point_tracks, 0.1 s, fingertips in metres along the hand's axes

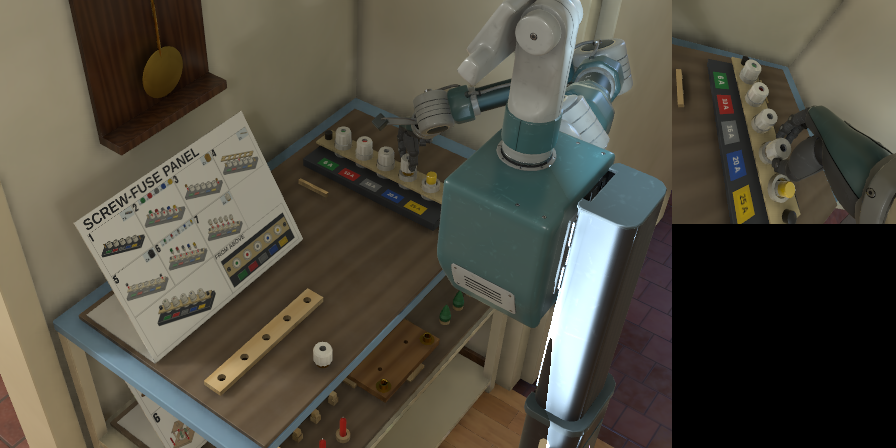R 158 -140 1949, 0 74 67, -15 -67 73, 26, tips 13 25 124, 24 66 125, 6 66 124, -10 43 56, -22 41 51. Base. Camera 1309, 0 -74 -67
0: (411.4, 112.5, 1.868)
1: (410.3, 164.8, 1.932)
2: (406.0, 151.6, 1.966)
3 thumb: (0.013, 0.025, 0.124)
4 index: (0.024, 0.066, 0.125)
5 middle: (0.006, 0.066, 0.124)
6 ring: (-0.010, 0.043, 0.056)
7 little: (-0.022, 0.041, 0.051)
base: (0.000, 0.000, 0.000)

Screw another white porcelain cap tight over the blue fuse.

0: (411.2, 113.3, 1.870)
1: (405.9, 163.2, 1.940)
2: (410.0, 154.6, 1.962)
3 thumb: (0.017, 0.045, 0.118)
4 index: (0.022, 0.056, 0.122)
5 middle: (0.006, 0.058, 0.122)
6 ring: (-0.010, 0.042, 0.056)
7 little: (-0.021, 0.041, 0.052)
